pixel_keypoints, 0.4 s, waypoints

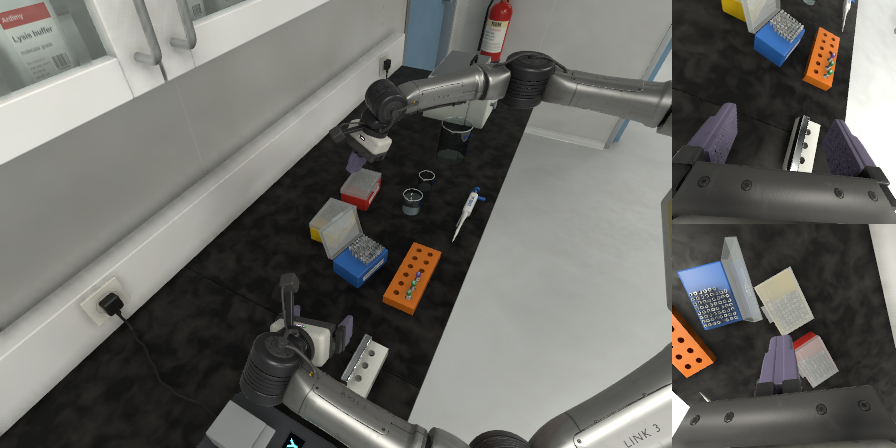R 46 -140 912, -35 70 63, -66 -66 36, 0. L -28 179 685, 36 -13 93, 93 10 -35, 94. Camera 764, -2 -71 -70

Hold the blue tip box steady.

R526377512507439511502432512 L461592728515597680474563688
